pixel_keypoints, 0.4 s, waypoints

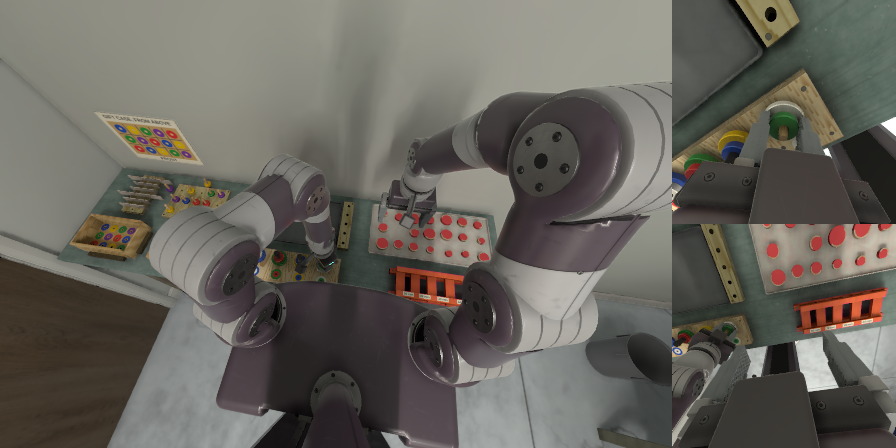R 168 -14 639, 0 48 88, 99 14 -8, 94. L -42 135 856, 0 48 88, 59 71 -39, 36. Base. Camera 874, 0 -48 -88

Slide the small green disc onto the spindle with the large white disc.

R576449500542486500586495500 L485537499493568497481546502 B500500500
